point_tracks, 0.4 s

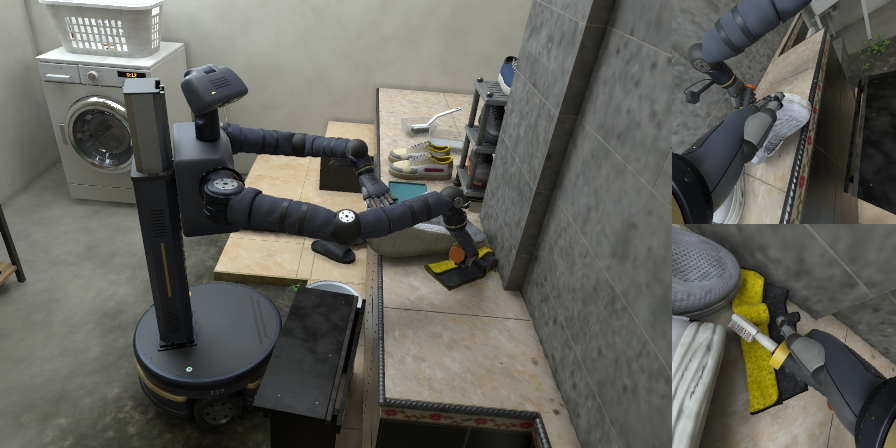R 344 119 1479, -36 78 52, 91 41 2, 0, tips 65 97 78, 21 44 89, 5 39 83, -11 38 78, -29 43 69. L 116 -22 1590, 5 92 39, -51 -31 80, 30, tips 55 -104 75, 27 -144 97, 4 -153 102, -18 -144 97, -40 -123 85. Base. Camera 1564, 6 -85 -53
0: (471.1, 232.2, 1.417)
1: (447.7, 261.7, 1.479)
2: (453.8, 264.5, 1.479)
3: (0.065, 0.097, 0.078)
4: (0.021, 0.044, 0.089)
5: (0.005, 0.039, 0.083)
6: (-0.011, 0.038, 0.078)
7: (-0.029, 0.043, 0.069)
10: (370.8, 180.2, 1.543)
11: (367.1, 213.7, 1.610)
12: (375.9, 218.4, 1.570)
13: (0.055, -0.104, 0.075)
14: (0.027, -0.144, 0.097)
15: (0.004, -0.153, 0.102)
16: (-0.018, -0.144, 0.097)
17: (-0.040, -0.123, 0.085)
base: (0.000, 0.000, 0.000)

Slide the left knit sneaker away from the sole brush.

0: (471.2, 232.4, 1.418)
1: (447.8, 261.9, 1.480)
2: (453.9, 264.7, 1.480)
3: (0.064, 0.095, 0.080)
4: (0.021, 0.043, 0.084)
5: (0.005, 0.039, 0.077)
6: (-0.011, 0.039, 0.074)
7: (-0.029, 0.043, 0.068)
10: (372.0, 181.9, 1.544)
11: (368.4, 215.3, 1.608)
12: (374.6, 219.0, 1.581)
13: (0.056, -0.104, 0.075)
14: (0.027, -0.143, 0.097)
15: (0.002, -0.141, 0.114)
16: (-0.018, -0.145, 0.098)
